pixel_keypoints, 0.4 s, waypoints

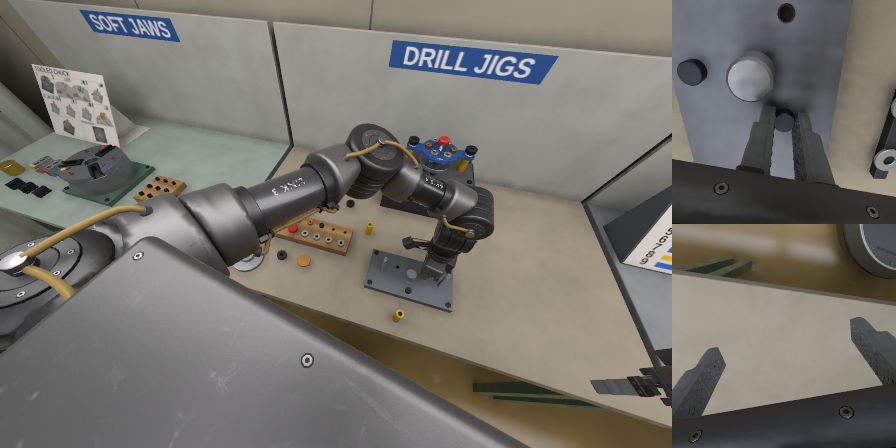R 534 287 401, 0 59 81, -100 6 -4, 110. L 268 145 673, 0 59 81, 49 -71 51, 17. Base. Head 27 54. Camera 663, 0 -59 -81

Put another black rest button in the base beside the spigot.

R875735500 L602542502590560507585581496 B500500500
